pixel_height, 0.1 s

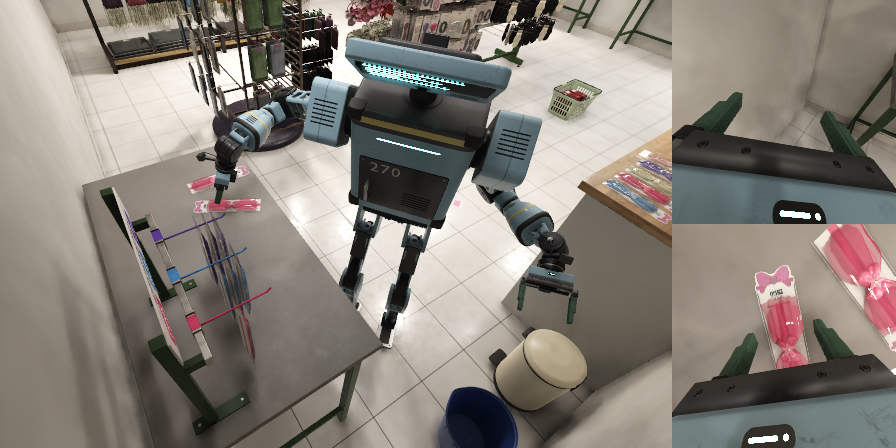R -389 928 982, -32 95 -3, -10 0 100, 79. L 619 854 477, -35 28 -89, -89 19 41, 110. Base. Camera 996, 4 74 67, 100 -5 0

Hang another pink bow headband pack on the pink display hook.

R216195052 L544311141 B500500500
